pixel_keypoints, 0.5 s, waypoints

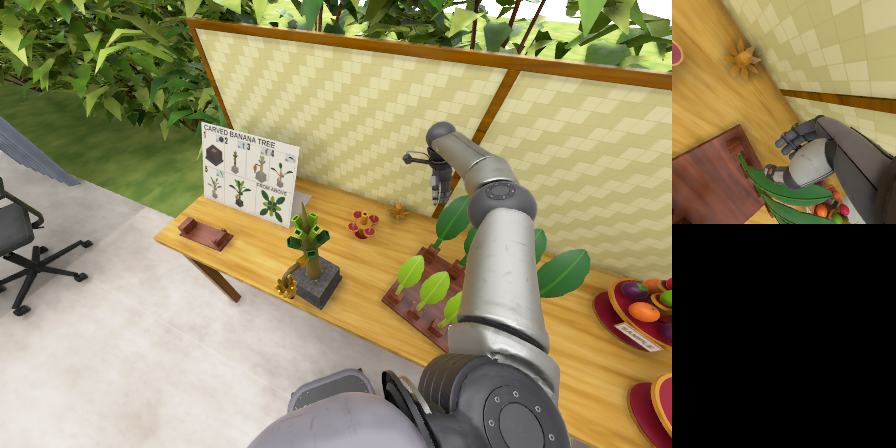R 313 -72 698, -1 98 21, 57 -17 81, 25, tips 12 20 104, 18 58 105, 3 58 105, -11 58 102. Base. Camera 743, 0 -62 -79

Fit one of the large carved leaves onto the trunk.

R609415486603476491605474481t500500500i500500500m500500500 B500500500
